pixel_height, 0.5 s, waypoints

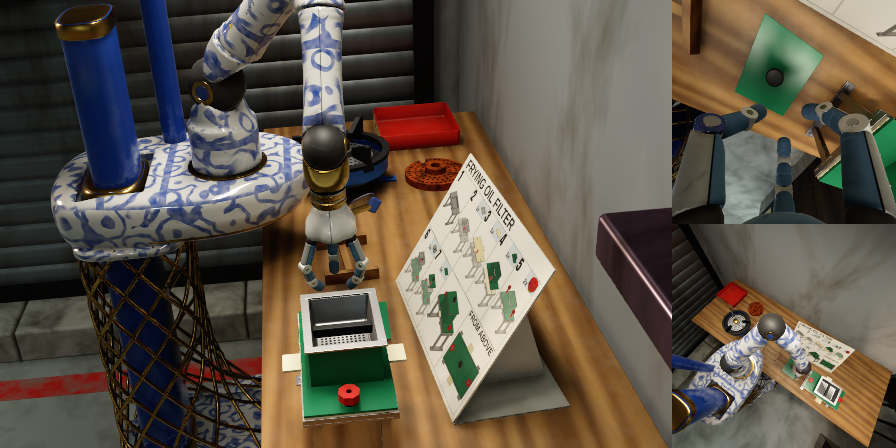R -53 807 1262, 0 100 2, 3 2 -100, 47, tips 0 -31 146, 27 16 147, -27 16 147. Base. Camera 939, -3 49 87, 100 6 0

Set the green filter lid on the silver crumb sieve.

R347290080499501499500t500500500i500500500m500501500 B500500500
